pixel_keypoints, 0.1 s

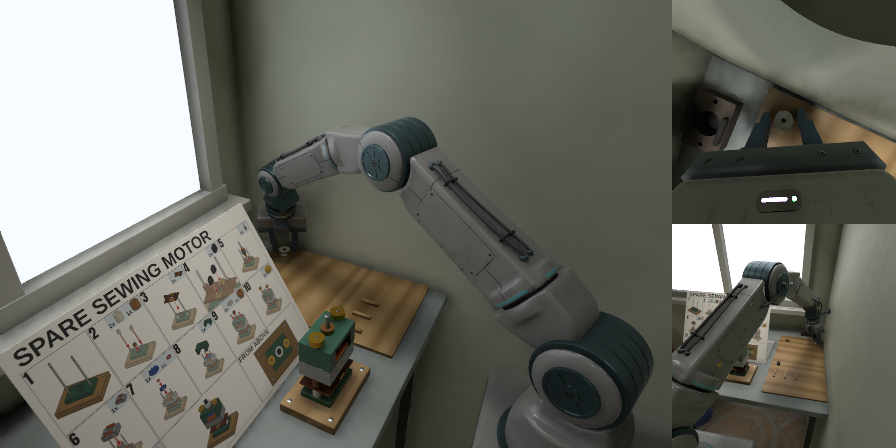R -127 54 1128, -2 69 72, 100 -1 4, 38. Base. Camera 626, 1 -87 -48

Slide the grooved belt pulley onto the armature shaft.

R445480500445531501452531499
